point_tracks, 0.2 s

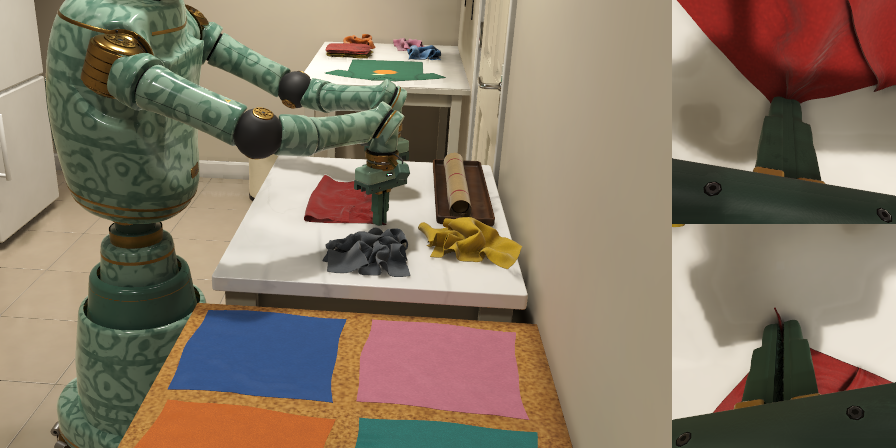R 94 -12 1644, -1 92 39, -77 24 -59, 3. L 119 -96 1846, -1 92 39, -59 -32 74, 0. Base. Camera 1461, 2 -92 -38
0: (380.6, 164.4, 1.597)
1: (382.6, 216.3, 1.650)
2: (374.8, 218.8, 1.637)
10: (386.0, 135.5, 1.800)
11: (381.5, 182.3, 1.854)
12: (386.8, 184.6, 1.839)
base: (0.000, 0.000, 0.000)

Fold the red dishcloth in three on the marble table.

0: (380.8, 165.6, 1.598)
1: (383.2, 217.3, 1.652)
2: (374.5, 220.1, 1.637)
10: (386.2, 134.3, 1.798)
11: (381.6, 181.2, 1.852)
12: (386.9, 183.5, 1.837)
